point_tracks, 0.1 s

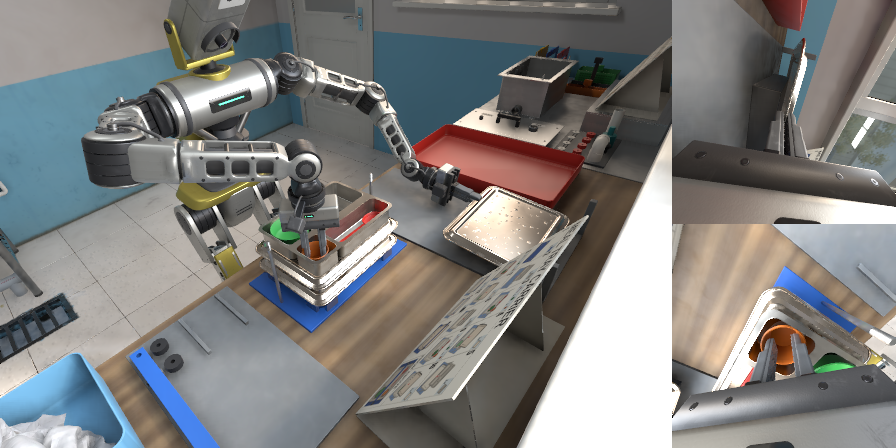R -44 55 758, 7 79 61, -100 9 0, 21. L 389 -69 1005, 74 46 -49, 2 -74 -67, 4. Base. Camera 1448, -7 -79 -61
0: (307.2, 202.0, 0.684)
1: (323.9, 248.3, 0.758)
2: (304.2, 250.1, 0.758)
10: (437.1, 180.7, 1.064)
11: (476.2, 194.8, 0.997)
12: (473.8, 201.5, 1.013)
base: (0.000, 0.000, 0.000)

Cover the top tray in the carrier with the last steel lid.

0: (307.3, 201.9, 0.684)
1: (321.5, 248.5, 0.758)
2: (306.6, 249.9, 0.758)
10: (437.2, 180.6, 1.064)
11: (476.1, 195.5, 0.999)
12: (474.0, 201.1, 1.012)
